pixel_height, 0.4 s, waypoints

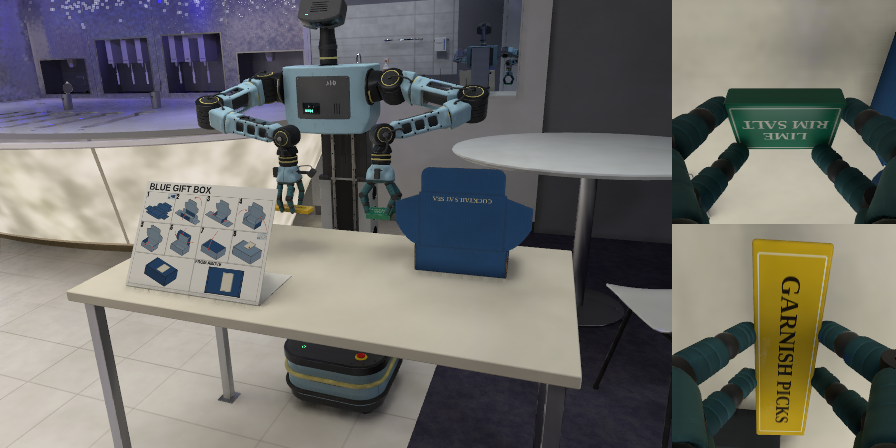R -161 476 1625, -1 100 1, -35 1 -94, 36, tips 19 -24 131, 19 28 131, -19 26 131, -19 -26 131. L 114 471 1543, -6 99 -16, 94 0 -34, 69, tips 19 43 131, 19 -42 132, -19 -34 132, -19 28 131. Base. Camera 612, -1 32 95, 100 4 0

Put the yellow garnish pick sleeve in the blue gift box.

R295205135499492499485t500516495i500474491m500476491r500524492 L378207141500500500485t499483499i501523497m501508499r501501500 B500500500
